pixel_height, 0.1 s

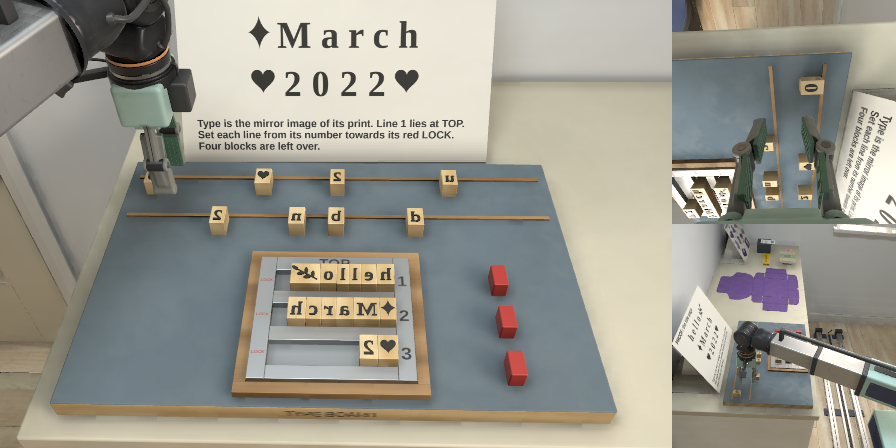R -203 496 575, 1 100 -1, 2 1 100, 40. Camera 584, -1 72 70, 100 1 0

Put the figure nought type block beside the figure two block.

R146156077500500501501
